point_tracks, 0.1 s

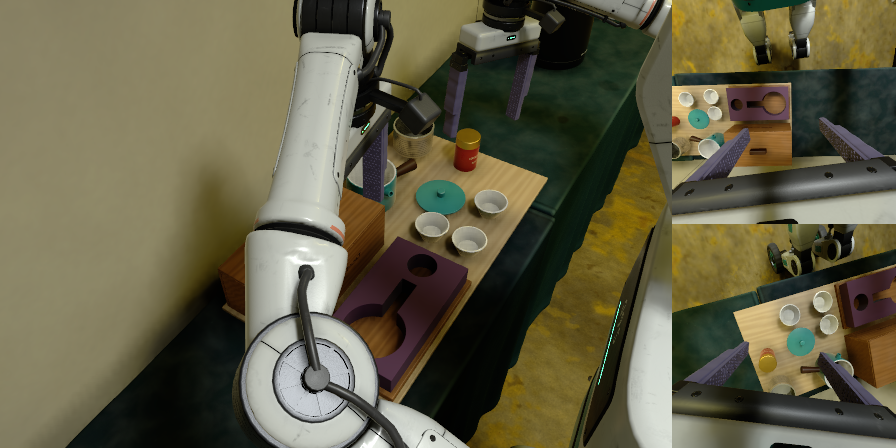R 249 -177 1055, -4 79 61, -86 28 -42, 128. L 12 5 704, 4 68 73, -47 66 -59, 128. Base. Camera 814, -4 -68 -73
0: (495.6, 50.8, 0.981)
1: (514.2, 109.6, 1.086)
2: (447.3, 128.2, 1.024)
10: (342.6, 145.7, 0.617)
11: (314.3, 273.9, 0.661)
12: (374.0, 187.1, 0.748)
base: (0.000, 0.000, 0.000)

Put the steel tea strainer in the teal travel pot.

0: (486.9, 48.7, 0.973)
1: (507.8, 103.9, 1.081)
2: (440.5, 127.2, 1.023)
10: (343.1, 145.1, 0.617)
11: (314.8, 273.4, 0.660)
12: (374.5, 186.6, 0.748)
